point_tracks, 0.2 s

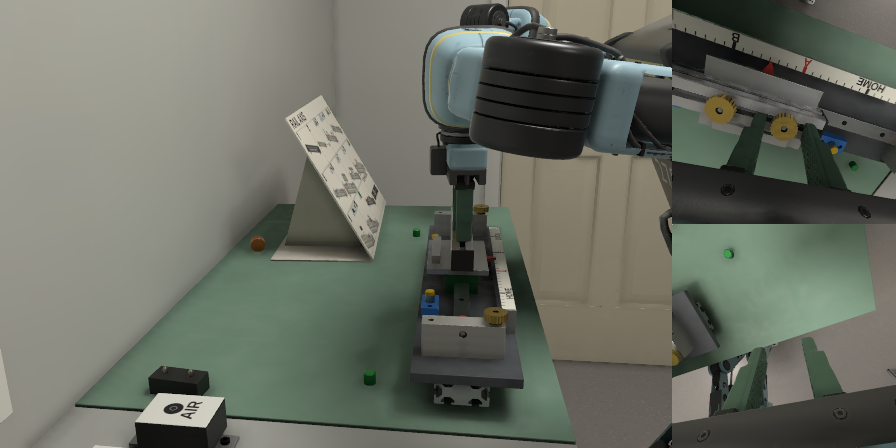R 292 -188 1315, 3 96 28, 29 -28 91, 36. L 175 5 906, 3 96 28, -8 28 -96, 36. Base. Camera 1268, -3 -96 -28
0: (481.9, 68.6, 1.281)
1: (478.6, 131.7, 1.289)
2: (481.1, 127.6, 1.341)
10: (463.2, 140.5, 0.872)
11: (462.9, 232.4, 0.879)
12: (458.8, 220.7, 0.933)
base: (0.000, 0.000, 0.000)

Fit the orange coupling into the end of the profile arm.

10: (463.2, 140.5, 0.872)
11: (463.0, 232.4, 0.879)
12: (458.7, 220.7, 0.933)
